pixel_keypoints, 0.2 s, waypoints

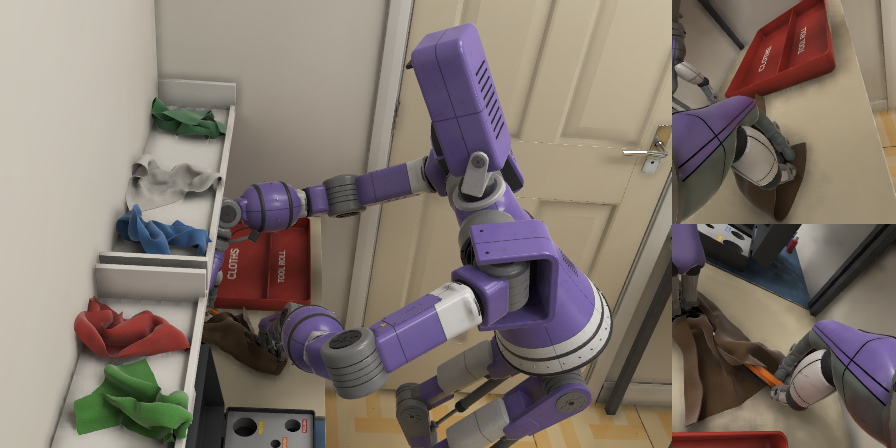R -296 189 1816, -9 80 59, -36 52 -77, 7, tips 17 37 124, 21 59 125, 4 57 125, -13 53 122. L -128 289 1770, -10 80 59, 49 56 -67, 4, tips 14 -35 124, 21 -53 124, 4 -55 124, -13 -51 122. Base. Camera 1305, 9 -80 -59

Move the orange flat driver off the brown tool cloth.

R372558499374614497371622500t500519492i500489496m500492497r500500500 L445634501446700499440686502t500501500i499499500m500498500r500500500 B500501500
